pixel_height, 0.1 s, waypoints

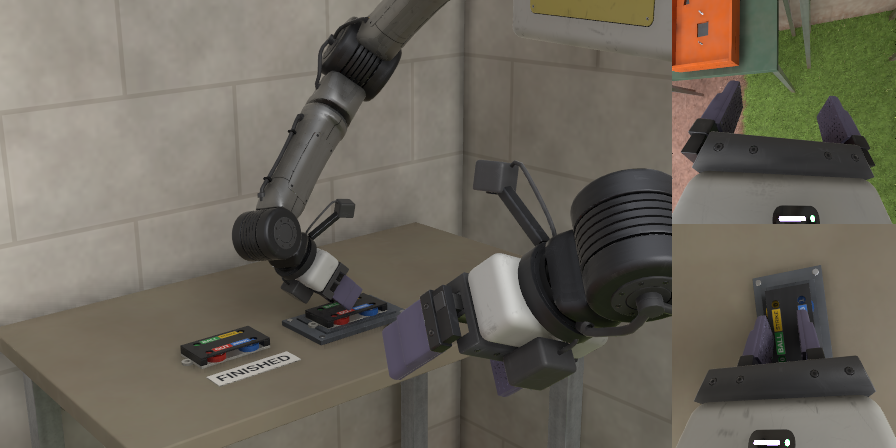R -5 521 1401, 59 67 45, 61 0 -80, 32. L 81 304 672, -58 64 50, 81 37 46, 94. Base. Camera 566, -1 28 96, 100 3 0

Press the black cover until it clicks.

R343293044 L460357263500500500500 B500500500
